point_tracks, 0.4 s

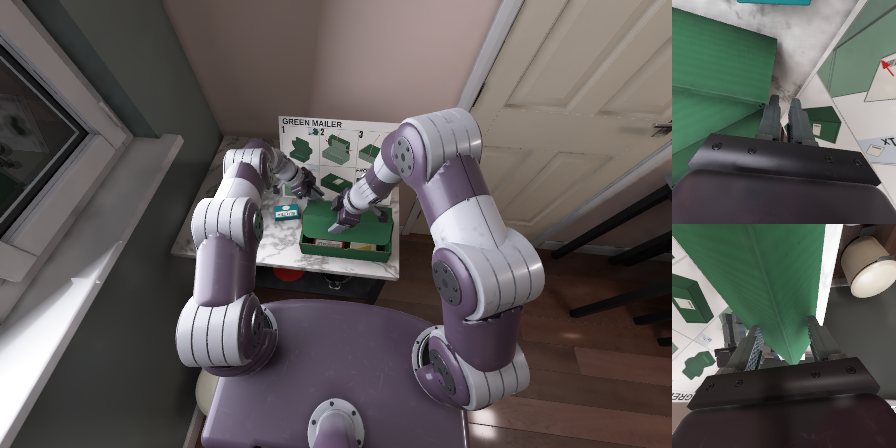R -2 -14 811, -40 32 86, -12 91 -39, 62. L -60 -98 981, 57 42 70, 3 -87 50, 16. Base. Camera 1649, 0 -51 -86
0: (352.7, 203.0, 0.708)
1: (335.9, 206.1, 0.827)
2: (332.7, 230.8, 0.795)
10: (296.6, 178.2, 0.897)
11: (319.0, 192.1, 0.990)
12: (318.4, 200.1, 0.972)
base: (0.000, 0.000, 0.000)

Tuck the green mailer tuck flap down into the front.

0: (351.3, 216.0, 0.714)
1: (335.7, 210.2, 0.831)
2: (332.9, 234.7, 0.816)
10: (296.6, 178.6, 0.897)
11: (319.0, 192.3, 0.990)
12: (318.4, 200.5, 0.972)
